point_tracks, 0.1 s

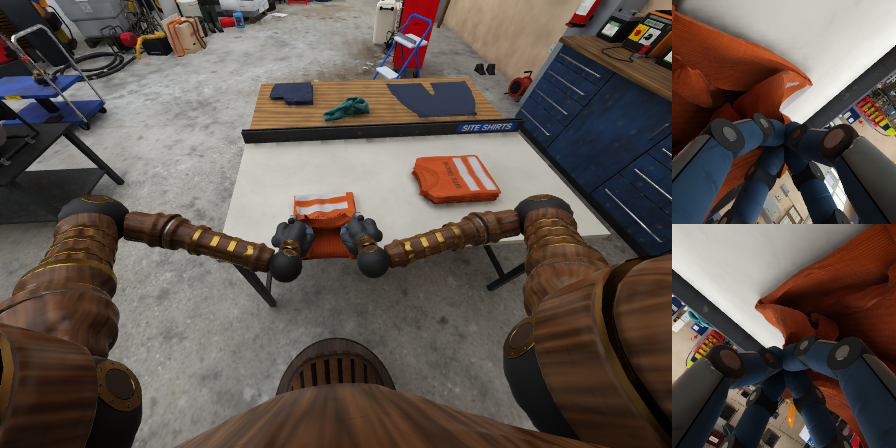R 74 0 833, -7 -34 94, -100 7 -5, 0, tips 0 -10 179, 11 -3 175, 1 9 178, -10 4 179. L -146 9 826, -7 -34 94, -100 7 -5, 1, tips 0 10 180, 12 2 179, -2 -11 180, -10 -1 180. Base. Head -5 55. Camera 806, 0 -57 -82
0: (360.6, 235.6, 0.720)
1: (357.5, 222.8, 0.833)
2: (352.2, 223.2, 0.832)
3: (0.000, -0.010, 0.179)
4: (0.011, -0.003, 0.175)
5: (0.001, 0.009, 0.178)
6: (-0.010, 0.004, 0.179)
10: (292.0, 238.7, 0.714)
11: (292.6, 225.8, 0.826)
12: (298.4, 225.4, 0.827)
13: (0.000, 0.010, 0.180)
14: (0.012, 0.002, 0.179)
15: (-0.002, -0.011, 0.180)
16: (-0.010, -0.001, 0.180)
base: (0.000, 0.000, 0.000)
head: (-0.087, 0.958)

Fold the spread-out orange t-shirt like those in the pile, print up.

0: (360.6, 235.4, 0.721)
1: (357.5, 222.6, 0.834)
2: (352.1, 223.0, 0.833)
3: (0.000, 0.022, 0.156)
4: (-0.024, 0.000, 0.147)
5: (0.000, -0.033, 0.143)
6: (0.033, 0.000, 0.142)
10: (292.0, 238.4, 0.715)
11: (292.8, 225.6, 0.827)
12: (298.2, 225.2, 0.828)
13: (0.000, -0.024, 0.155)
14: (-0.031, 0.000, 0.143)
15: (0.000, 0.035, 0.142)
16: (0.034, 0.000, 0.141)
base: (-0.008, 0.000, -0.001)
head: (-0.089, 0.959)
